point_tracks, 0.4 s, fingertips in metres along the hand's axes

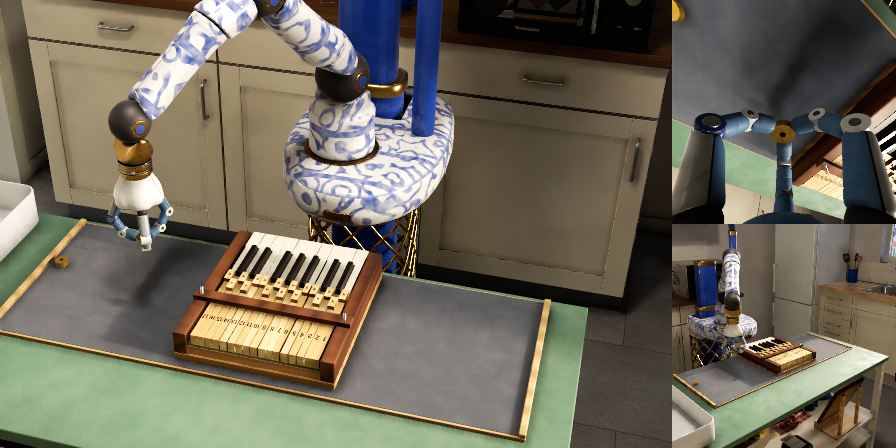R -356 32 1902, -1 83 56, 97 14 -19, 20, tips 0 -18 131, 15 9 131, -16 9 131. Base. Camera 1197, 1 -83 -55
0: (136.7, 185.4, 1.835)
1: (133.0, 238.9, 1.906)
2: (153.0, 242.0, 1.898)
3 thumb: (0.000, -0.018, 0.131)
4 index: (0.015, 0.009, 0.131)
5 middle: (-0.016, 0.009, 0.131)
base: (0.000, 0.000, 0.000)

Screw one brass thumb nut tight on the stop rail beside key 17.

0: (161.2, 198.5, 1.797)
1: (159.9, 254.3, 1.864)
2: (173.7, 254.0, 1.865)
3 thumb: (0.000, -0.013, 0.128)
4 index: (0.008, 0.005, 0.127)
5 middle: (-0.009, 0.005, 0.126)
base: (0.000, 0.000, -0.001)
